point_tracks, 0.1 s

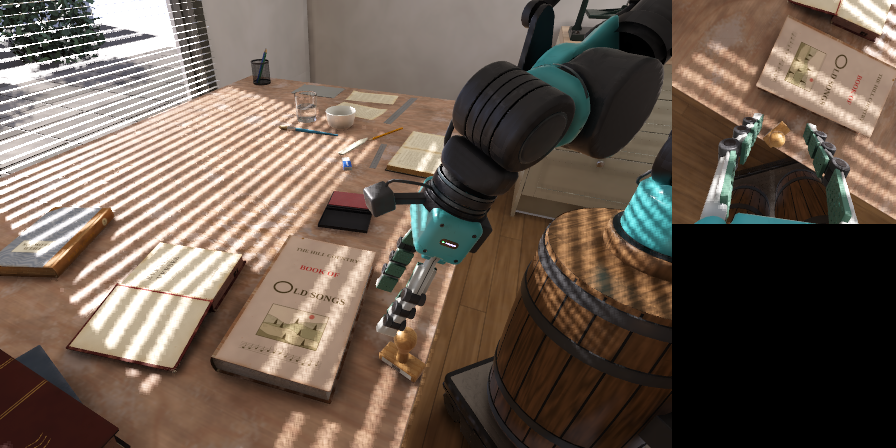R 68 96 481, -33 75 58, 8 -59 80, 62. Camera 1240, -1 -82 -58
0: (434.5, 229.0, 0.412)
1: (389.9, 324.7, 0.448)
2: (387.7, 276.2, 0.514)

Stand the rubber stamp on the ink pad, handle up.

0: (464.9, 234.3, 0.417)
1: (419.4, 329.3, 0.453)
2: (412.8, 280.9, 0.519)
